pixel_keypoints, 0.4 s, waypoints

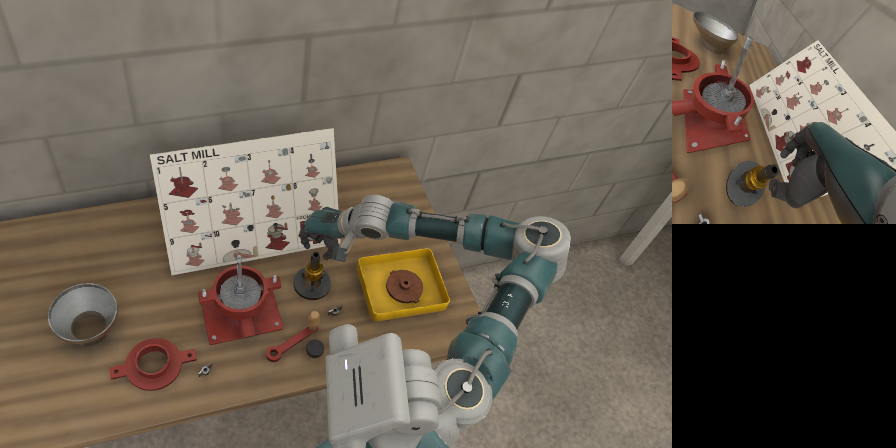R -43 57 1511, -13 57 81, -85 -49 21, 20, tips 15 22 124, 15 71 126, 6 43 74, -10 40 66, -21 39 59. Base. Camera 2153, 10 -59 -80

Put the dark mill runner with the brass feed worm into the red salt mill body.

R485498512486549511474538511t500499500i500500500m500500500r500500500l500500500 B500500500
